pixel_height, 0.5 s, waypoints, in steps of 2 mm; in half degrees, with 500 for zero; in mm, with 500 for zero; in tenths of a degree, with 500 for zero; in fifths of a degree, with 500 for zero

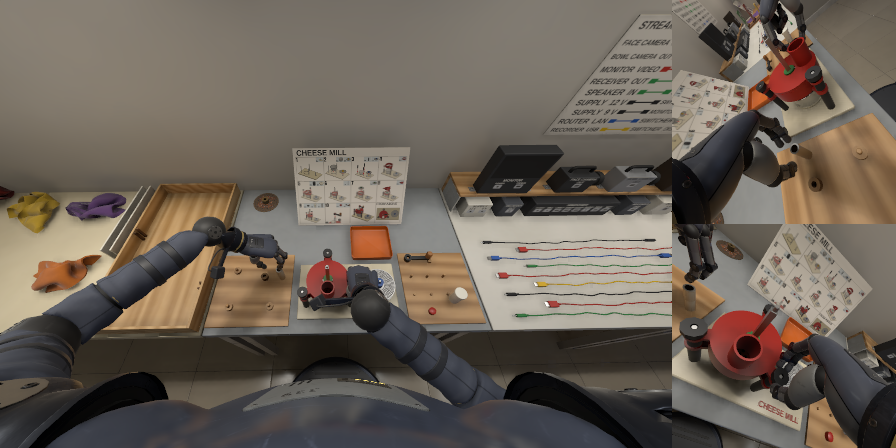R 49 637 229, -1 100 1, 2 -1 100, 25, tips 17 27 124, 24 67 125, 6 68 125, -10 43 56, -22 42 51. L -200 663 320, 0 100 0, -98 0 -18, 29, tips 15 -24 124, 24 -69 125, 7 -69 125, -10 -40 66, -21 -39 60. Base. Head 0 54. Camera 1626, 0 81 58, 100 0 0

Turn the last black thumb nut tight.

R352289494501397499501t500502499i500501500m500502500r499500499l501499500 L271264481500500500501t500500500i500500500m500500500r500500501l501500500 B500500500
